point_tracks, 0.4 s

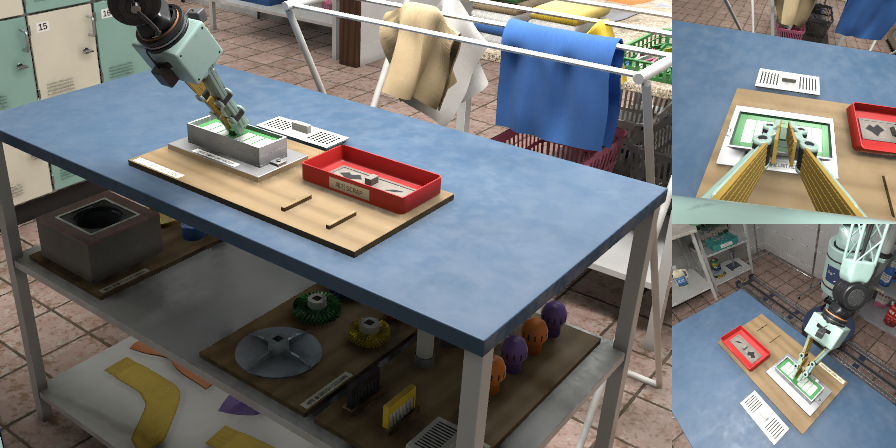R -195 -198 1612, 38 52 77, 76 29 -58, 13. Camera 645, 0 -89 -45
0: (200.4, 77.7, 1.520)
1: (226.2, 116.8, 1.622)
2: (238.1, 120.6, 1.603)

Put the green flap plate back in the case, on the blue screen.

0: (202.5, 79.1, 1.524)
1: (229.1, 119.7, 1.621)
2: (236.4, 122.2, 1.610)
